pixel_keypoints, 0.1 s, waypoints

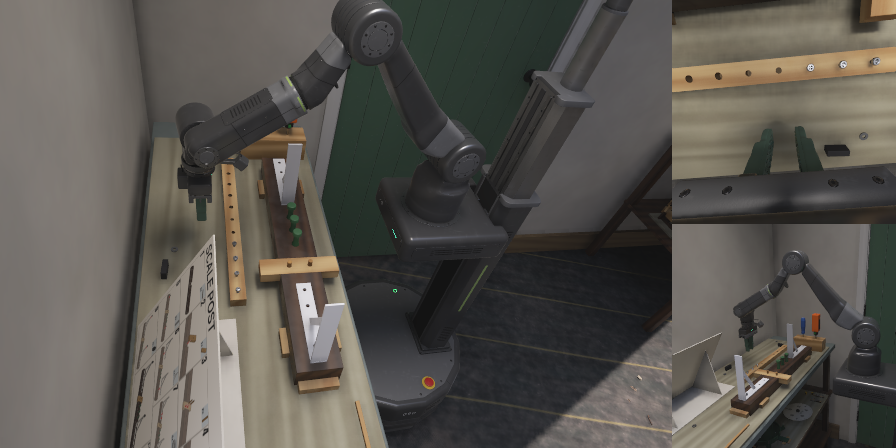R -306 -31 1054, -16 70 69, 21 71 -68, 25. Base. Camera 871, 17 -70 -69

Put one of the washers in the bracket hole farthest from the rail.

R336461510341507509340529510 B500500500
